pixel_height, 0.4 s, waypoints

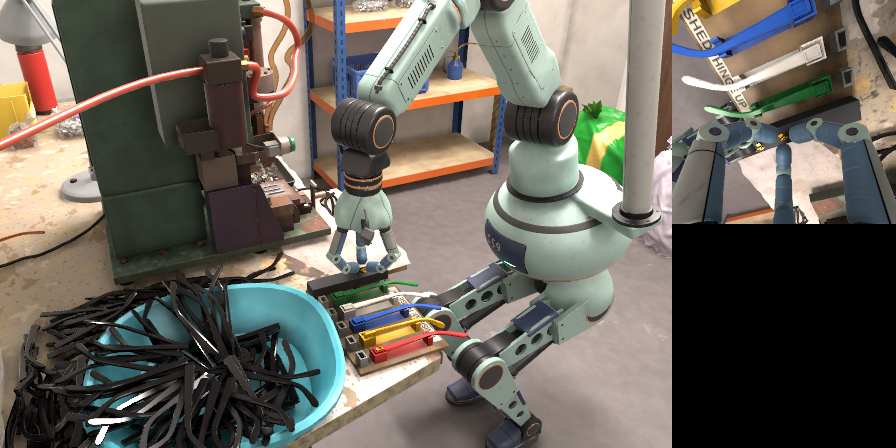R 30 552 825, -1 100 0, -88 -1 48, 15, tips 0 -16 132, 13 7 132, -14 8 133. Base. Camera 593, -1 49 87, 100 3 0

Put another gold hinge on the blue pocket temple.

R361266037500506500499t500500500i500500500m500500500 B500501500
